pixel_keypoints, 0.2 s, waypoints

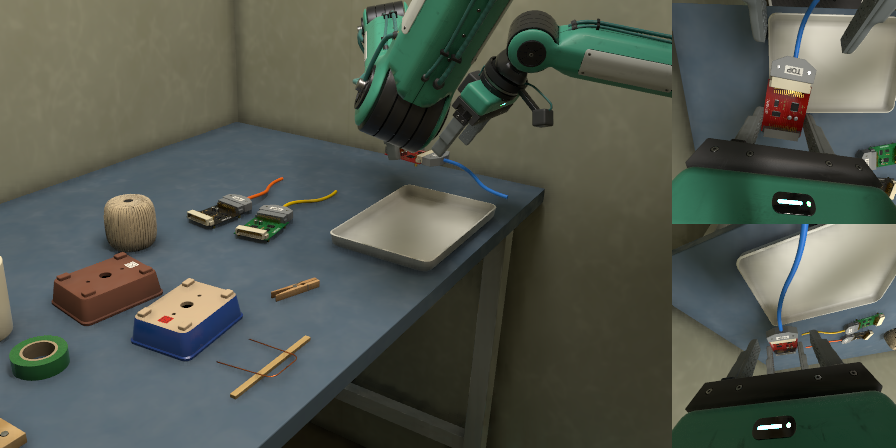R 192 -134 1193, -44 62 65, -63 30 -71, 74. L 121 -131 1270, 17 95 24, -68 29 -67, 59. Camera 493, 2 -91 -41

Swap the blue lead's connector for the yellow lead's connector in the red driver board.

R659295501631367501601385501 L559283497558394500581379496
